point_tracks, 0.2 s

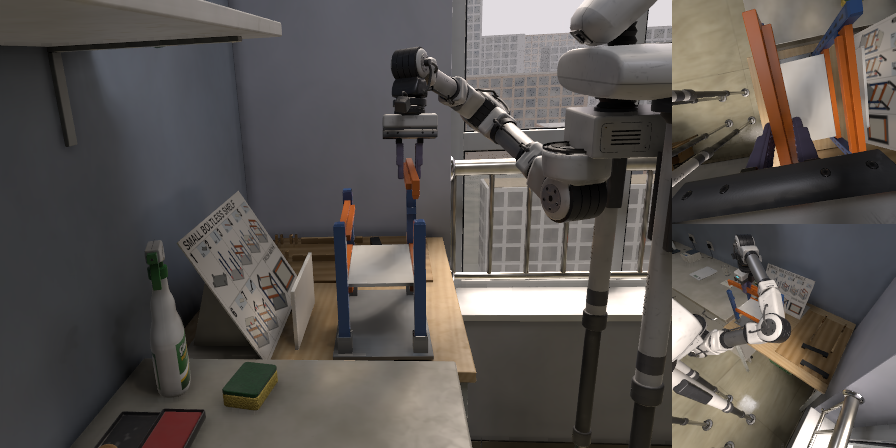R 153 -106 1158, 0 100 8, -100 0 7, 24. Base. Camera 579, -5 -96 -28
0: (408.6, 114.4, 1.149)
1: (418.9, 172.4, 1.156)
2: (397.6, 172.6, 1.159)
base: (0.000, 0.000, 0.000)

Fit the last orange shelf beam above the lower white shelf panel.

0: (409.9, 121.8, 1.147)
1: (418.5, 179.8, 1.156)
2: (402.0, 180.1, 1.158)
